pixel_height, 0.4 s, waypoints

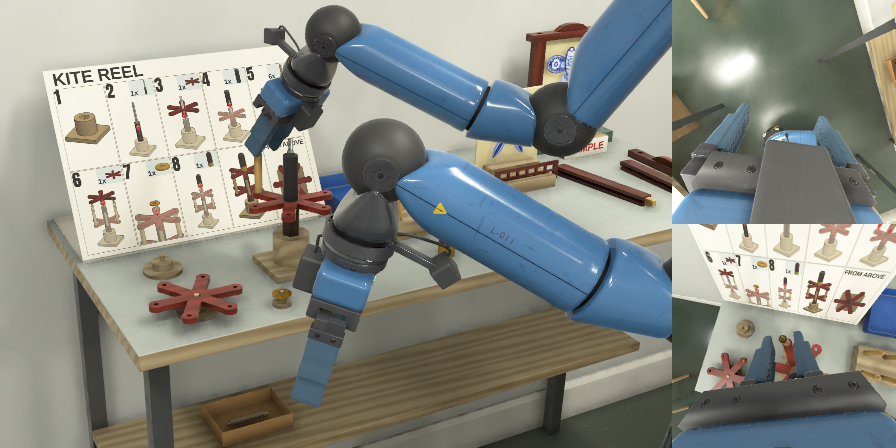R -100 483 1421, -45 81 38, 64 0 76, 28. L -10 521 863, -26 97 5, 17 0 99, 94. Base. Camera 675, 0 40 92, 100 -1 0

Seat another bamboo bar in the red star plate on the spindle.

R290125204503515503500 L318361154 B500500500
